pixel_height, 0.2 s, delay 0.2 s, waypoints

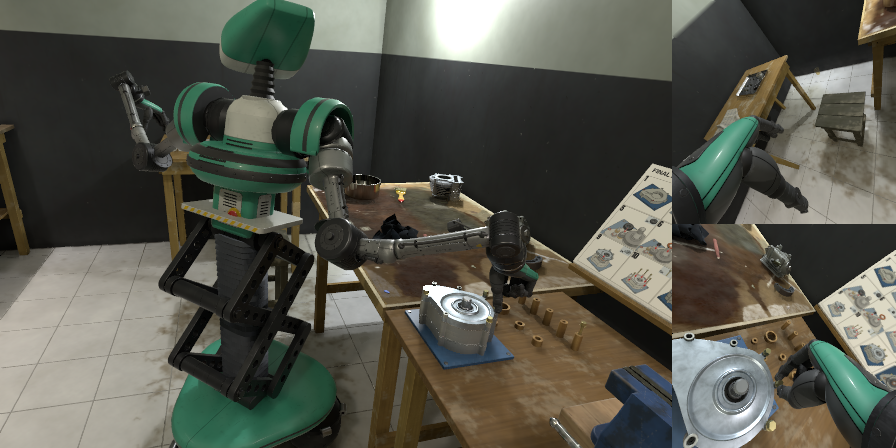R 369 477 740, 0 100 0, 70 0 72, 0, tips 9 39 124, 21 55 126, 6 45 72, -10 40 64, -22 40 57. L -686 355 1649, 0 100 0, -50 0 -86, 96, tips 15 12 123, 21 -106 124, 4 -106 125, -13 -107 122, -28 -104 102. Base. Camera 581, 2 39 92, 100 -6 0

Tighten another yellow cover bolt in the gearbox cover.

R497303105501500499500t507506498i497493497m500500500r500500500l500500499 L155131227500500501500 B500500500
